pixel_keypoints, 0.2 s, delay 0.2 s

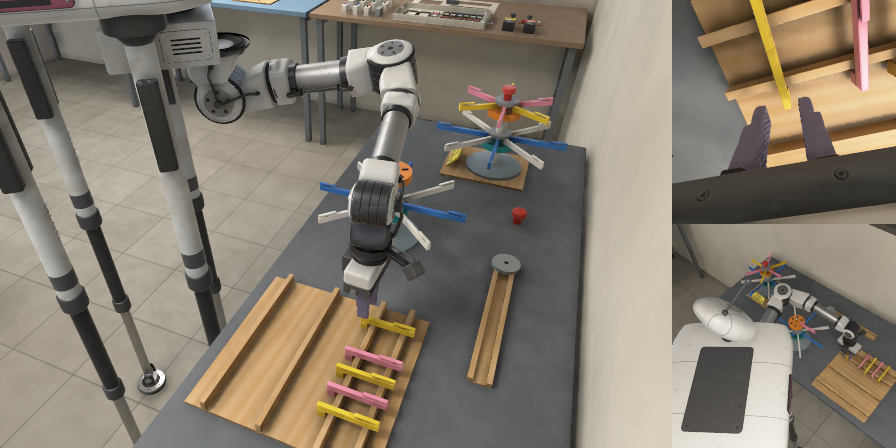R 56 144 904, 0 79 62, -42 56 -71, 28. Base. Camera 1538, -1 -79 -61

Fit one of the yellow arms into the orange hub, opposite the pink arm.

R532564521534623519525650519 B500500500
